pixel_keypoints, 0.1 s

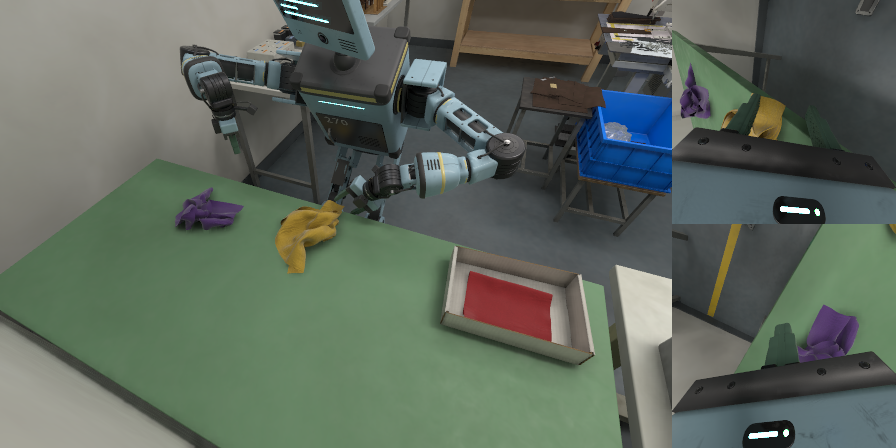R -331 -247 1052, 4 68 74, 35 68 -64, 0. L 33 -63 1064, -59 30 75, 70 66 28, 64. Base. Camera 751, -5 -68 -73

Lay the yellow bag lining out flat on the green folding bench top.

R390338500400384503401391497 L526454515510484512495462514 B500500500
